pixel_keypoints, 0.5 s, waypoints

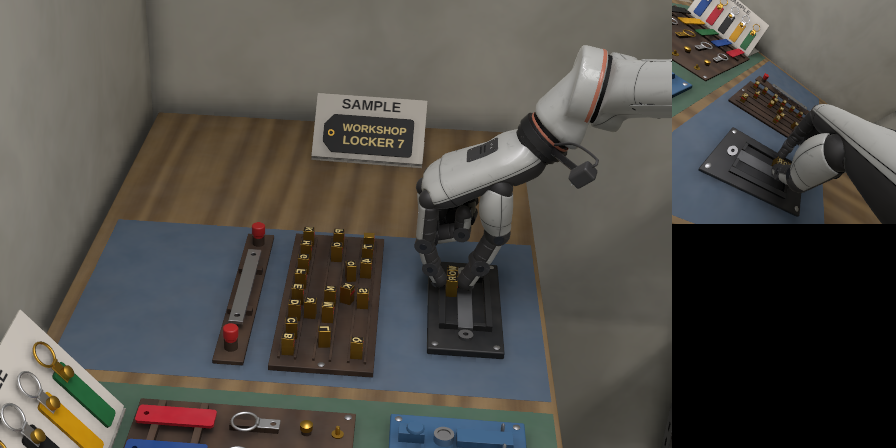R 145 62 1386, -7 86 51, -99 -13 8, 2, tips 22 50 177, 23 83 178, 9 64 89, -14 61 80, -31 60 72. Base. Camera 799, 3 -86 -51

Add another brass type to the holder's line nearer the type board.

R627444500626573500604569500t500497500i500502500m500500503r500498506l500500504 B500500500
